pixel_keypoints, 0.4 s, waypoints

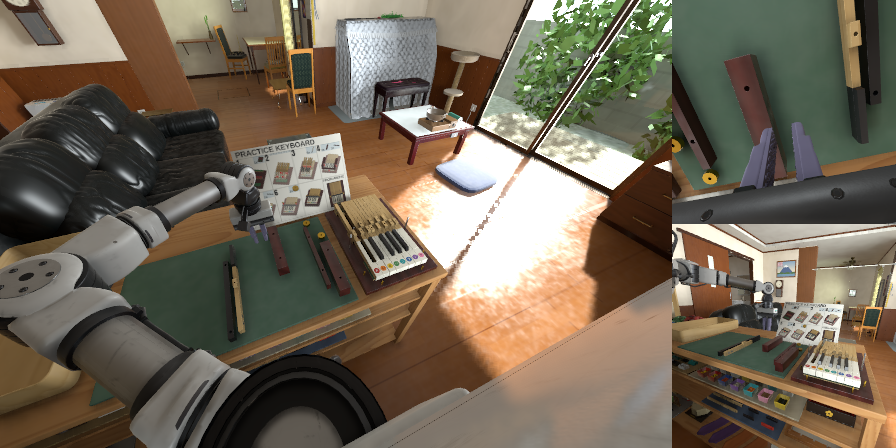R -238 43 709, 1 71 70, -93 26 -25, 18. Base. Camera 660, 0 -69 -72

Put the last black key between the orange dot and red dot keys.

R377486515397524516385529517 B500500500
